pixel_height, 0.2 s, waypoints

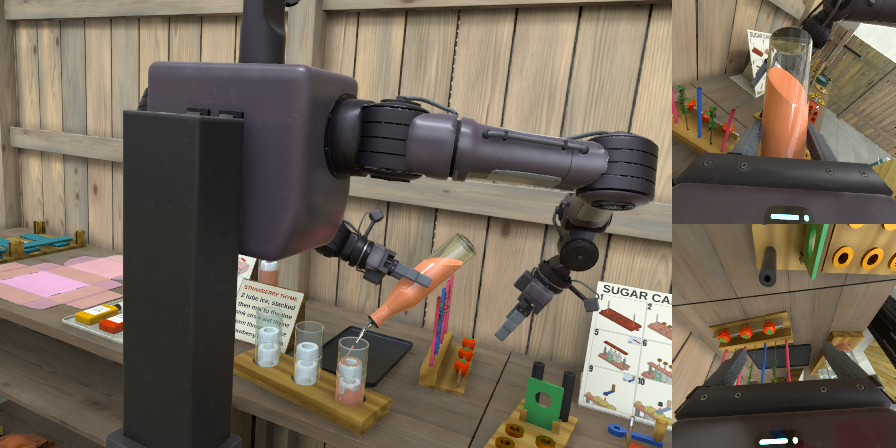R 389 386 1015, -44 86 25, -48 0 -88, 110. L 199 308 1012, 92 34 -18, -4 -38 -92, 59. Base. Camera 570, 1 19 98, 100 -7 0

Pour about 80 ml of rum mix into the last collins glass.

R507323184500500500500 L421281264500500500487 B500500500
